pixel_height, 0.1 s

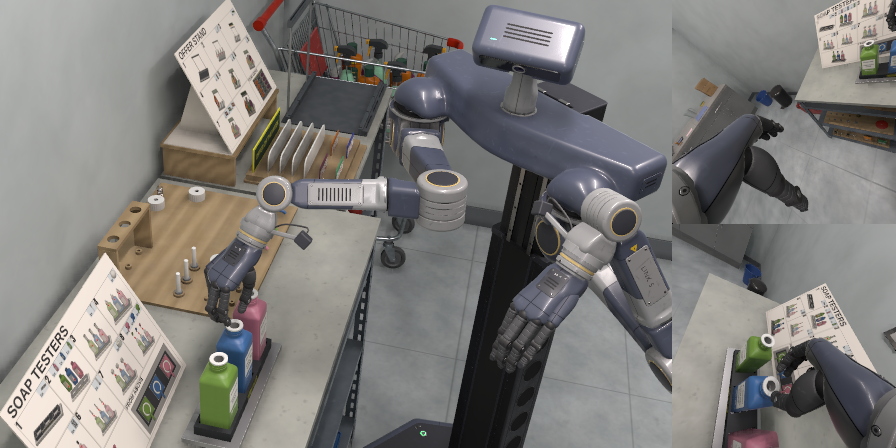R -123 1074 1235, -2 100 -2, -66 -3 -75, 29, tips 15 25 124, 24 69 125, 7 69 126, -10 41 62, -21 38 58. L 352 906 1008, 0 100 0, 80 0 60, 96, tips 15 12 123, 21 -106 124, 4 -106 125, -13 -107 122, -28 -104 102. Base. Camera 1286, 4 57 82, 100 -6 0

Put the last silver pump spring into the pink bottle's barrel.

R233299242500500500501t500500500i500500500m500500500r500500502l500500501 L524340380 B500500500
